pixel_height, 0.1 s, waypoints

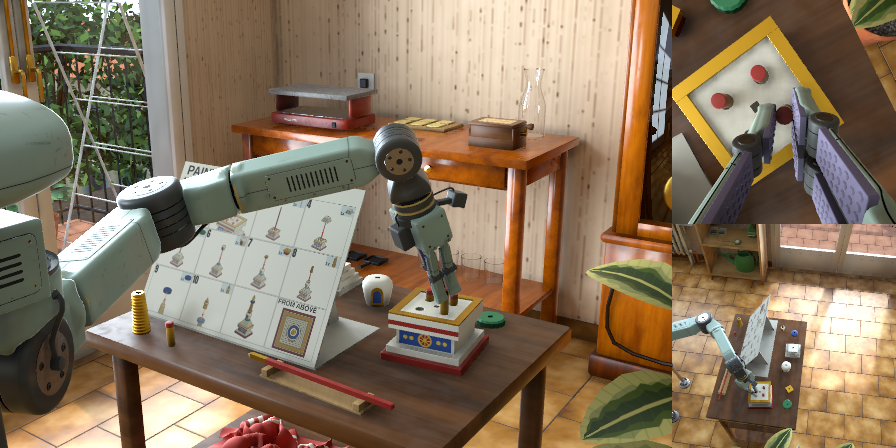R 160 478 1216, 31 93 19, 45 4 -89, 12. Base. Camera 606, -1 29 96, 100 2 0

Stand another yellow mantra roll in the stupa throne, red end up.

R441289121500500500488 B500500500
